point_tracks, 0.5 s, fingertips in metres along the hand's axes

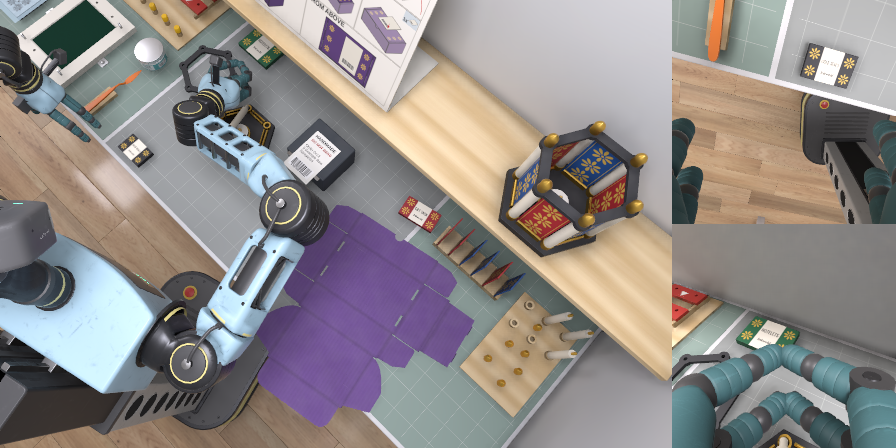R -217 -336 1119, 26 -65 71, 95 28 -8, 0, tips 19 -7 129, 19 5 128, -19 6 129, -19 -3 129. L -574 -228 1070, 0 28 96, 87 48 -14, 112, tips 19 66 131, 19 -66 131, -19 -66 131, -19 66 131. Base. Camera 1154, 0 -28 -96
0: (213.9, 97.1, 1.034)
1: (232.8, 70.1, 1.120)
2: (241.3, 72.4, 1.118)
3 thumb: (0.019, -0.007, 0.129)
4 index: (0.019, 0.005, 0.128)
5 middle: (-0.019, 0.006, 0.129)
6 ring: (-0.019, -0.003, 0.129)
10: (31.3, 84.4, 0.954)
11: (88.8, 129.3, 1.060)
12: (39.4, 101.5, 1.079)
13 thumb: (0.019, 0.066, 0.131)
14 index: (0.019, -0.066, 0.131)
15 middle: (-0.019, -0.066, 0.131)
16 ring: (-0.019, 0.066, 0.131)
base: (0.000, 0.000, 0.000)

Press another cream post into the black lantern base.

0: (216.2, 100.7, 1.053)
1: (234.7, 73.9, 1.139)
2: (243.0, 76.2, 1.137)
3 thumb: (0.019, -0.007, 0.131)
4 index: (0.019, 0.006, 0.132)
5 middle: (-0.019, 0.006, 0.131)
6 ring: (-0.019, -0.005, 0.131)
10: (31.3, 84.4, 0.954)
11: (88.8, 129.3, 1.061)
12: (39.4, 101.4, 1.079)
